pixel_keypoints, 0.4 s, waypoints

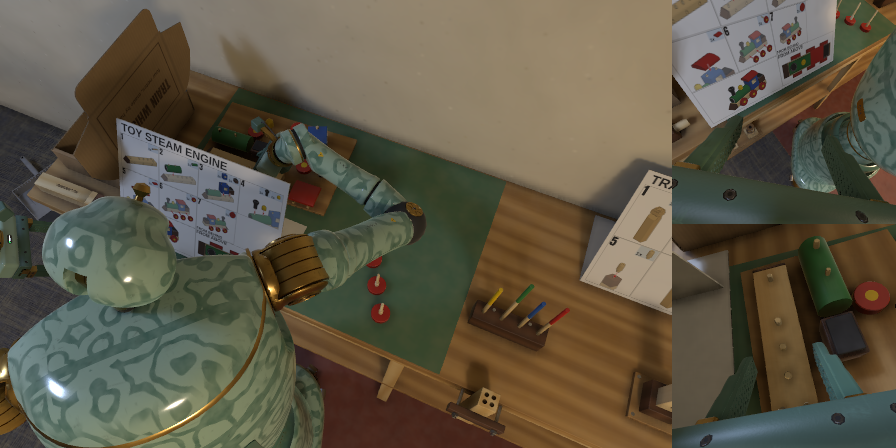R -202 -147 1283, -58 13 81, 40 -82 42, 60. L -534 51 1008, 68 10 73, 34 84 -43, 84. Base. Camera 1131, -1 -46 -89

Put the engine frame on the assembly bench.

R436402527407436525421401525 L163530500 B500500500
